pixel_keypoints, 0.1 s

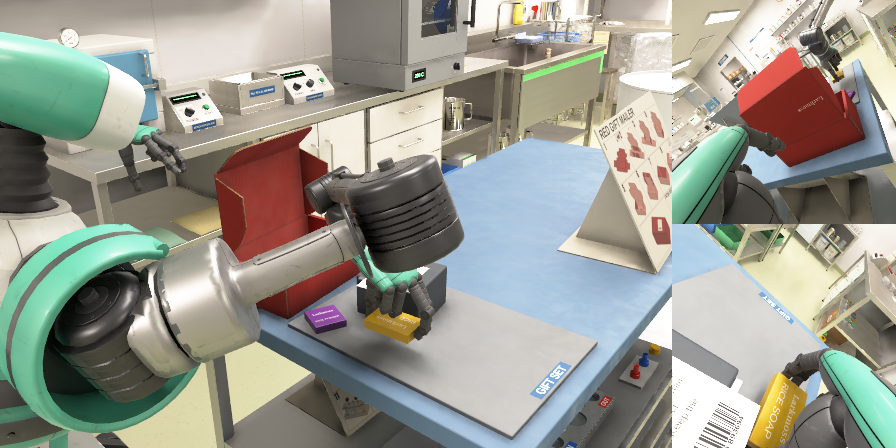R 91 146 946, 3 92 39, 80 22 -56, 76, tips 16 2 125, 23 93 126, 6 92 125, -10 41 57, -21 41 52. L -368 -97 1269, 42 88 23, -85 29 44, 96, tips 15 12 123, 23 -104 125, 6 -106 126, -10 -40 66, -22 -39 60. Base. Camera 1424, -3 -92 -39

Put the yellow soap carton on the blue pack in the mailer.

R558497485534595481580617491t500512500i500495500m500493500r500501499l500501499 L293349500t500500501i500499500m500500500r500500500l500500500 B500500500
